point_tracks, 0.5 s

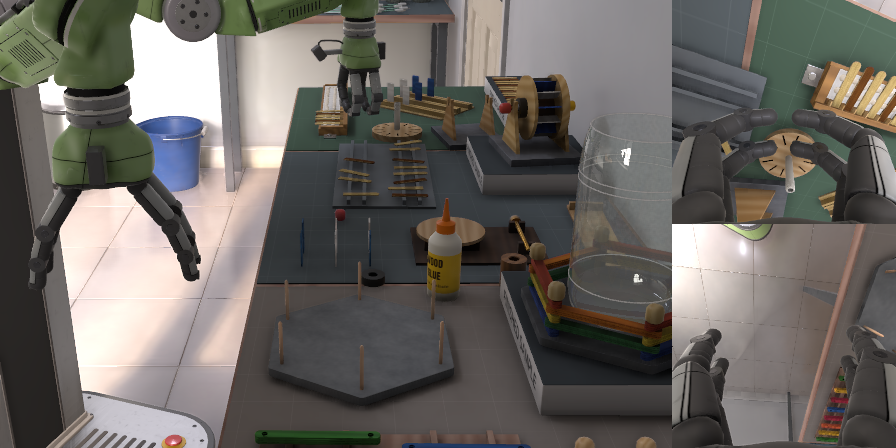R -219 41 876, 1 92 38, 99 -5 10, 126, tips 18 -74 147, 18 74 147, -18 74 147, -18 -74 147. L 44 -207 1663, 0 92 39, -27 -37 89, 13, tips 18 14 131, 18 -14 131, -18 -15 131, -18 14 131. Base. Camera 503, -1 -92 -39
0: (102.3, 148.7, 0.830)
1: (40.7, 267.7, 0.869)
2: (189.7, 259.6, 0.883)
3: (0.018, -0.074, 0.147)
4: (0.018, 0.074, 0.147)
5: (-0.018, 0.074, 0.147)
6: (-0.018, -0.074, 0.147)
10: (358.3, 50.3, 1.616)
11: (355.5, 111.3, 1.677)
12: (360.5, 115.8, 1.649)
13: (0.018, 0.014, 0.131)
14: (0.018, -0.014, 0.131)
15: (-0.018, -0.015, 0.131)
16: (-0.018, 0.014, 0.131)
base: (0.000, 0.000, 0.000)

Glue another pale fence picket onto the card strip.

0: (102.7, 148.8, 0.830)
1: (41.0, 267.8, 0.869)
2: (190.0, 259.7, 0.883)
10: (407.4, 66.6, 1.569)
11: (401.6, 128.9, 1.629)
12: (410.2, 133.6, 1.602)
13: (0.018, 0.015, 0.131)
14: (0.018, -0.015, 0.131)
16: (-0.018, 0.015, 0.131)
